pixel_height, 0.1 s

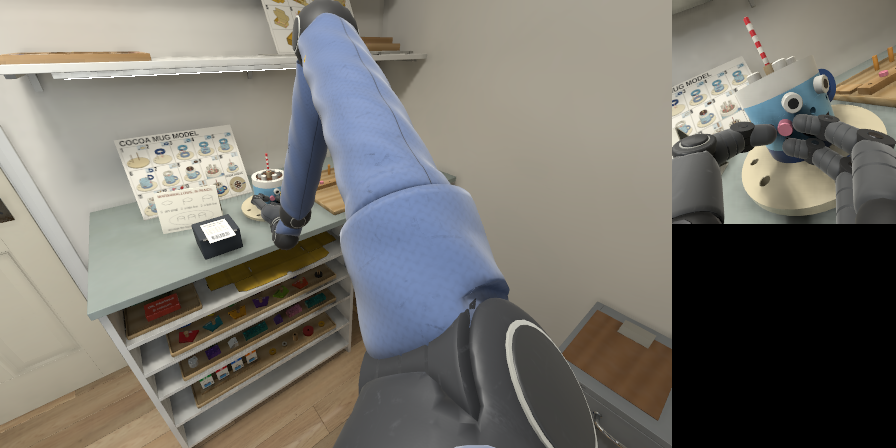R -239 488 953, -34 0 94, 83 48 30, 12, tips 0 -20 159, 15 19 161, -15 9 159. Base. Head -60 32. Camera 561, 0 53 85, 100 0 0

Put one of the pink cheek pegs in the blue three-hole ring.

R270198072500500500507t500498500i500501499m500511501 B500500500
